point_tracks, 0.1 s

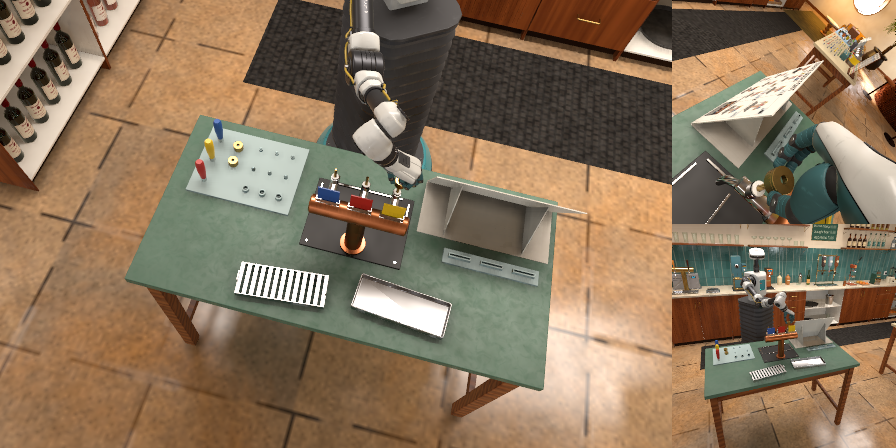R 176 -117 1493, -6 45 89, 100 9 2, 24, tips 14 27 124, 24 65 125, 6 66 125, -10 43 55, -22 42 51. Base. Camera 1552, 6 -45 -89
0: (408.3, 154.9, 1.386)
1: (392.2, 179.0, 1.492)
2: (408.4, 180.5, 1.493)
3: (0.014, 0.027, 0.124)
4: (0.024, 0.065, 0.125)
5: (0.006, 0.066, 0.125)
6: (-0.010, 0.043, 0.055)
7: (-0.022, 0.042, 0.051)
base: (0.000, 0.000, 0.000)

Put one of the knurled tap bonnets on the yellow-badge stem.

0: (408.0, 154.9, 1.387)
1: (394.6, 179.2, 1.494)
2: (405.4, 180.3, 1.495)
3: (0.016, 0.043, 0.120)
4: (0.022, 0.056, 0.122)
5: (0.006, 0.059, 0.122)
6: (-0.010, 0.043, 0.056)
